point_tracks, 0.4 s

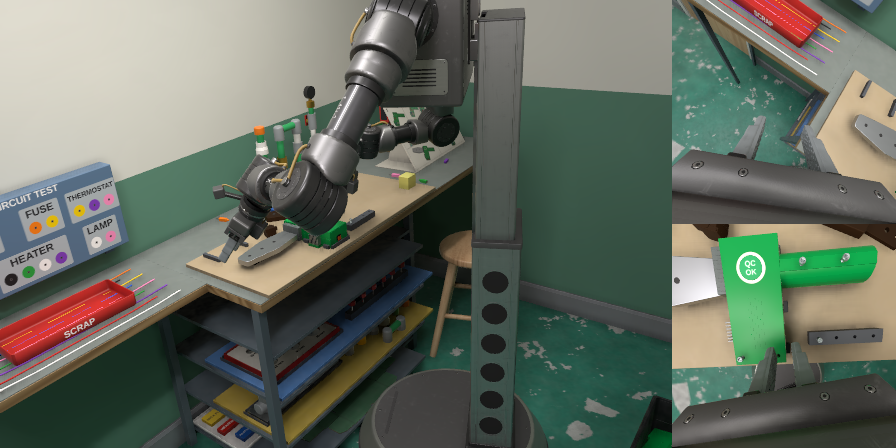R 9 -38 1782, -9 85 52, 48 -42 77, 22. L -248 62 1394, -49 72 49, 26 -42 87, 50. Base. Camera 797, -8 -91 -41
0: (342.2, 174.2, 1.720)
1: (334.8, 213.0, 1.766)
2: (341.4, 207.3, 1.798)
10: (250.1, 211.9, 1.335)
11: (234.7, 243.0, 1.424)
12: (222.3, 256.7, 1.363)
base: (0.000, 0.000, 0.000)

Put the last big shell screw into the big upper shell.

0: (353.3, 178.4, 1.782)
1: (345.6, 215.9, 1.826)
2: (351.8, 210.6, 1.858)
10: (250.0, 212.1, 1.335)
11: (234.7, 243.2, 1.424)
12: (222.2, 256.9, 1.363)
